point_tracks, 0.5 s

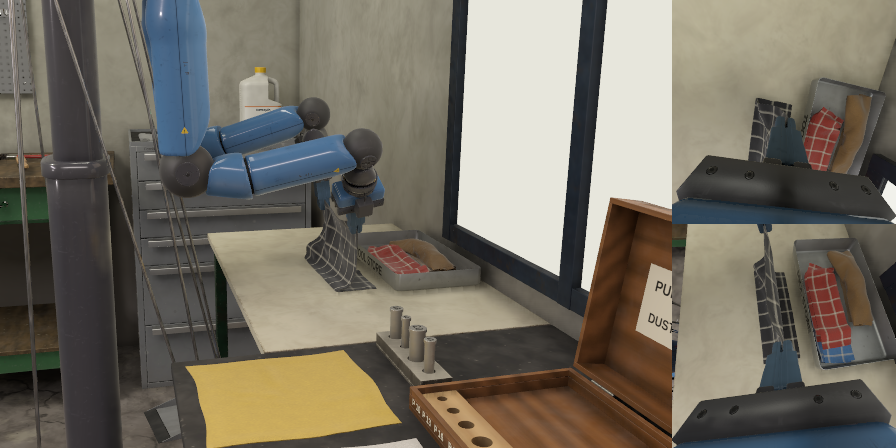R 39 2 1526, -4 63 77, 95 -22 23, 2. L -29 -50 1750, 9 88 46, 95 -22 23, 2. Base. Camera 1289, 1 -97 -23
0: (357.7, 185.3, 1.433)
1: (348.9, 225.3, 1.523)
2: (358.8, 222.9, 1.529)
10: (317.4, 155.5, 1.694)
11: (327.0, 201.0, 1.752)
12: (318.3, 202.9, 1.747)
base: (0.000, 0.000, 0.000)

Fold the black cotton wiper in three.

0: (375.8, 199.5, 1.452)
1: (362.9, 238.6, 1.539)
2: (371.9, 237.3, 1.545)
10: (334.0, 167.9, 1.713)
11: (338.7, 213.7, 1.768)
12: (330.6, 214.9, 1.763)
